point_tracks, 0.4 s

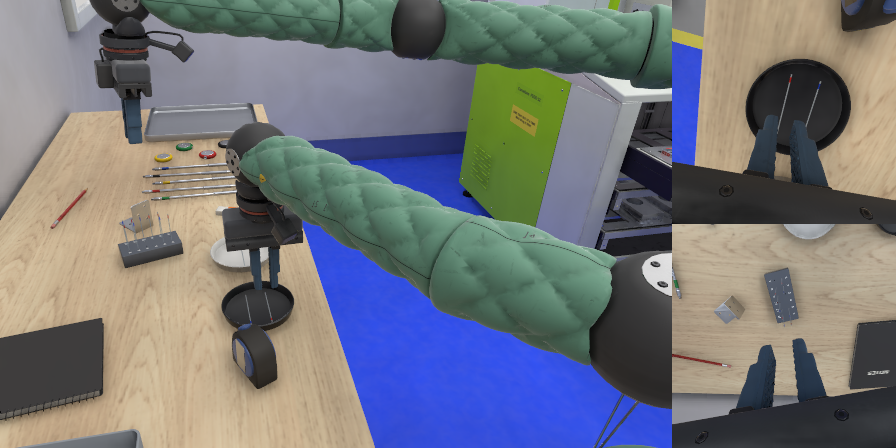R -328 -147 844, -10 88 47, 48 45 -75, 19. L -109 86 811, -2 86 50, -97 11 -23, 14. Camera 541, 2 -86 -51
0: (125.5, 56.0, 0.788)
1: (130.0, 128.4, 0.858)
2: (134.6, 136.0, 0.829)
10: (261.0, 210.8, 0.750)
11: (253.9, 279.8, 0.807)
12: (275.4, 276.9, 0.814)

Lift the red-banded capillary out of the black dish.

0: (125.2, 56.0, 0.788)
1: (129.8, 128.5, 0.858)
2: (134.3, 136.1, 0.829)
10: (263.5, 233.8, 0.772)
11: (256.3, 299.4, 0.828)
12: (277.3, 296.4, 0.836)
